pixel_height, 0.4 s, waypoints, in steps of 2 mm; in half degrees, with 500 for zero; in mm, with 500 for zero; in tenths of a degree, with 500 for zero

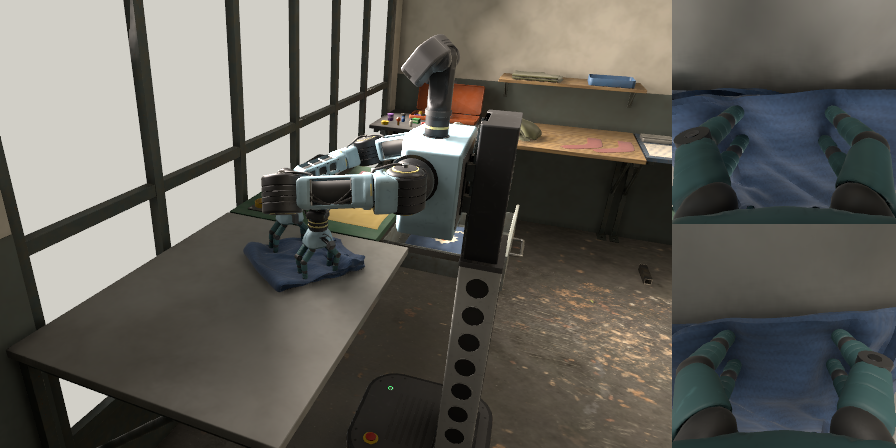R -133 750 1533, 0 100 0, 87 0 49, 100, tips 19 -59 131, 19 58 131, -19 58 131, -19 -59 131. L -36 749 1363, 0 100 0, -87 0 -50, 84, tips 19 51 131, 19 -50 131, -19 -49 132, -19 49 131. Base. Camera 1512, 1 40 91, 100 -3 0

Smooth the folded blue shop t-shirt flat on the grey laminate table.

R297243380500521499499t500502501i500500500m500500499r500502500 L314271381499522500499t500500500i500500500m500502501r500500500 B500500500
